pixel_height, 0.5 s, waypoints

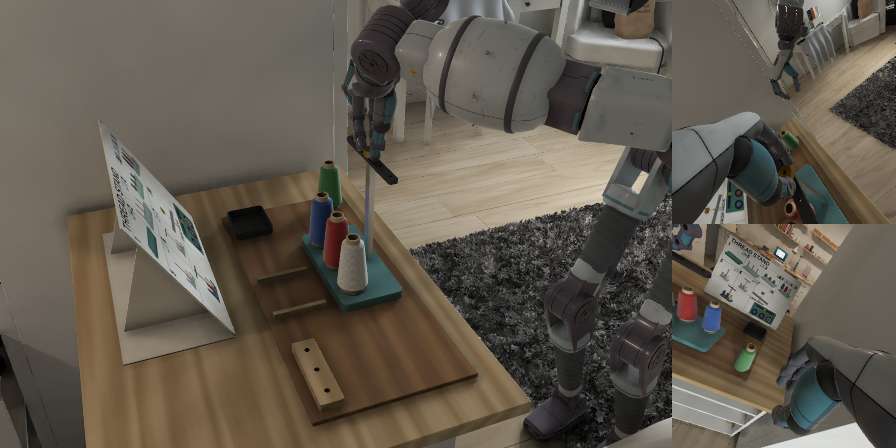R 82 605 1445, 0 100 -1, -98 -1 -22, 31, tips 22 32 153, 33 84 155, 9 84 154. L 61 534 1084, -1 100 0, 25 0 -97, 18, tips 22 -37 154, 34 -75 155, 9 -76 154. Camera 807, 0 54 84, 100 0 0

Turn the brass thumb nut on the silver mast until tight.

R372102202500500500501t500500500i500500500m500500500 L371140282500478500507t500504500i500496500m500496500
